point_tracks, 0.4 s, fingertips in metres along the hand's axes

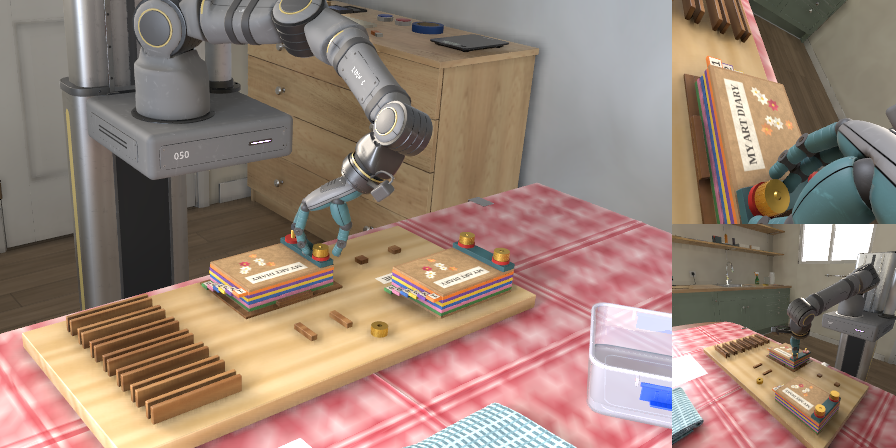R -20 34 1232, -3 92 40, -97 -12 21, 30, tips 13 18 104, 20 62 105, 5 61 105. Base. Camera 600, 4 -92 -39
0: (323.2, 169.3, 1.184)
1: (338.2, 248.6, 1.227)
2: (304.9, 244.2, 1.237)
3 thumb: (0.013, 0.018, 0.104)
4 index: (0.020, 0.062, 0.105)
5 middle: (0.005, 0.061, 0.105)
base: (0.000, 0.000, 0.000)

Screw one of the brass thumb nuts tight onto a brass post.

0: (322.6, 168.2, 1.184)
1: (334.5, 241.4, 1.246)
2: (306.2, 249.2, 1.219)
3 thumb: (0.012, 0.018, 0.105)
4 index: (0.020, 0.061, 0.105)
